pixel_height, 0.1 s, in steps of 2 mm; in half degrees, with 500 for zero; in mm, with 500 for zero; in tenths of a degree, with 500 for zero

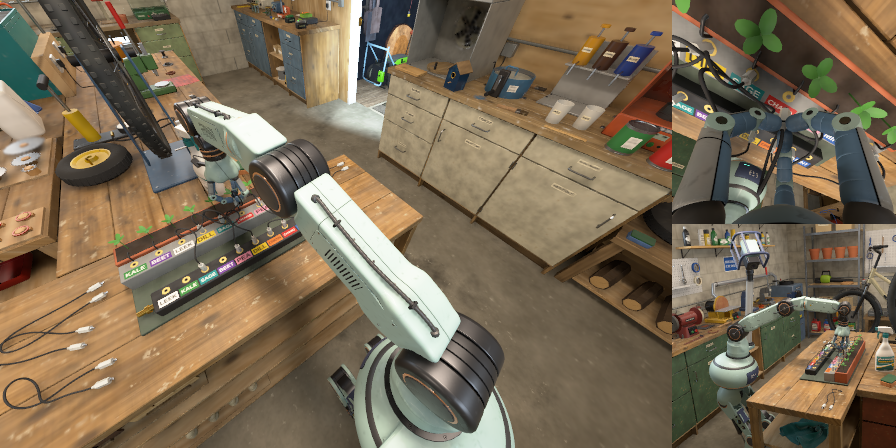R -318 503 501, 3 99 -11, 77 5 64, 7, tips 0 -12 133, 10 5 133, -10 7 134. Base. Camera 1510, 0 78 63, 100 0 0

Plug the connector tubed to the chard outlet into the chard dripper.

R235199502500500500493t500509494i489494491m512492491 B500500500
